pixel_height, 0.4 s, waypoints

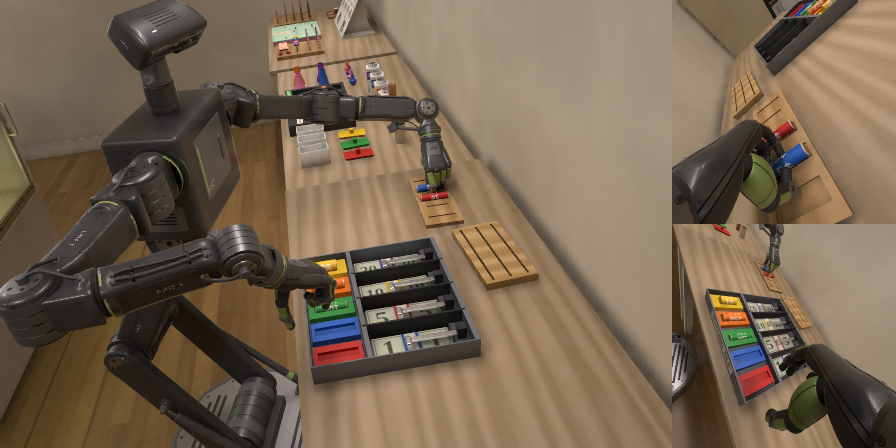R -135 665 780, 1 100 0, 73 0 68, 59, tips 15 10 124, 24 84 125, 7 84 126, -10 40 66, -21 39 59. L 171 835 1459, -1 100 0, -7 0 100, 7, tips 18 -30 107, 18 -62 108, 6 -43 65, -10 -41 58, -21 -41 53. Base. Camera 847, -7 53 84, 99 12 0

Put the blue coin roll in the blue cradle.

R306310182500500500499t500500500i500500500m500500500r500500500l500500500 L430186019500500500493t501489495i502511494m500498497r499499498l500499499 B500500500
